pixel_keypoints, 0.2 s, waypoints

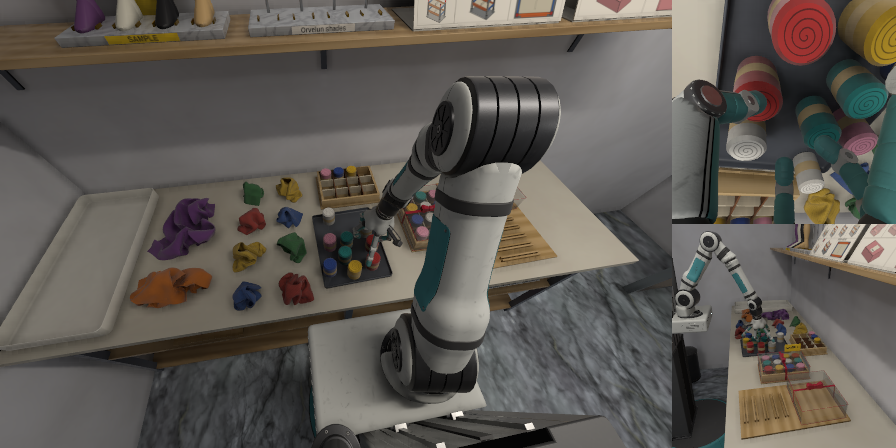R 118 38 893, -21 49 84, -89 -45 4, 57, tips 0 -37 147, 113 -37 129, 21 30 146, -21 30 146, -113 -37 129. Base. Camera 854, 0 -59 -81

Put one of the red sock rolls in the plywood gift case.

R551516465547546470529537461t500501500i500500500m500500500r500499500l500500500 B500501500
